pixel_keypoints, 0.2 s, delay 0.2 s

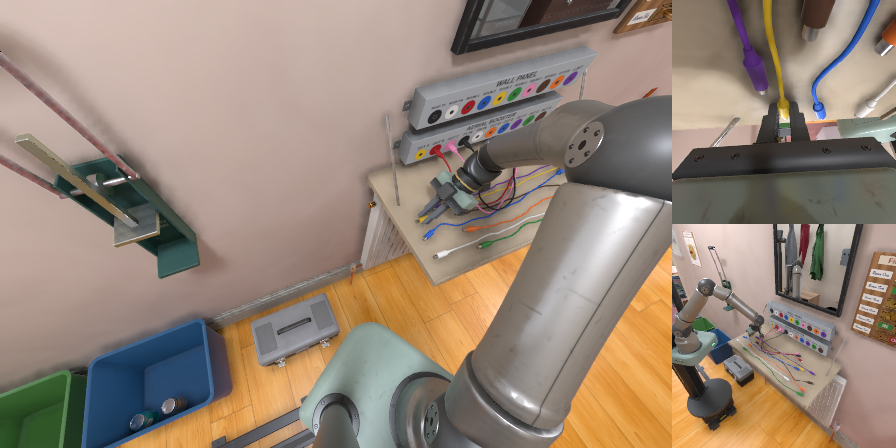R 246 -19 693, -53 62 58, 40 78 -48, 12. Camera 1476, 0 -52 -85

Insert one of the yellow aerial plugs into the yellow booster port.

R631431458590471465593480472
